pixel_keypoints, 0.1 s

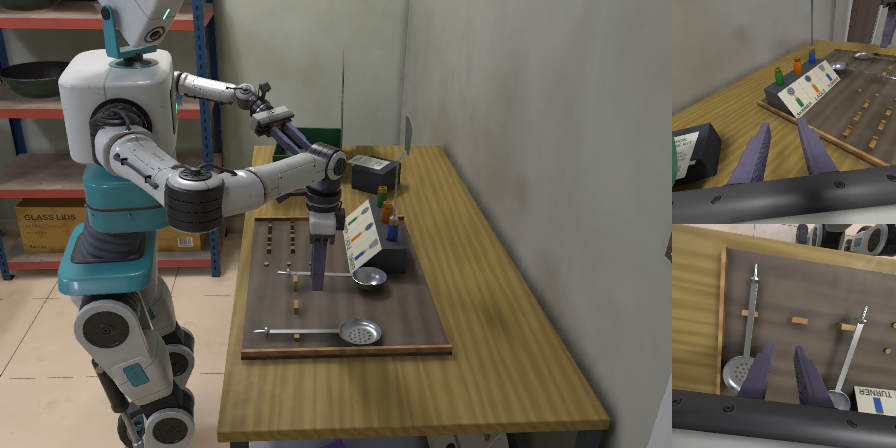R -39 112 1309, -8 88 46, -6 -47 88, 30. L -90 -205 1812, 67 66 -33, -65 32 -69, 39. Base. Camera 794, 2 -89 -45

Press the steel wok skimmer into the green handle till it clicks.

R484525484471612483471591484 L440352500 B500500500
